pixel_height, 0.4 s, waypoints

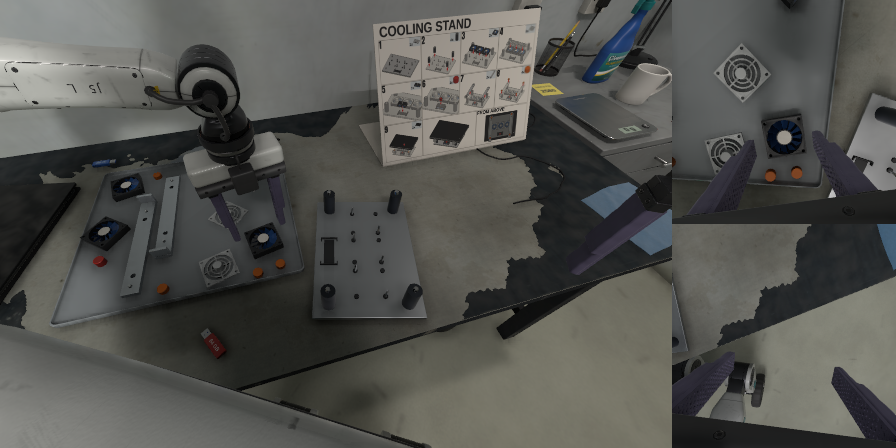R 366 301 162, 0 100 0, 97 0 -25, 128. L -144 409 323, 0 100 0, 89 0 45, 74. Base. Head 15 52. Camera 469, 0 78 62, 100 0 0

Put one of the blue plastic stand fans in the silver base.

R641273168 L262236020500499500500 B500500500 E500500
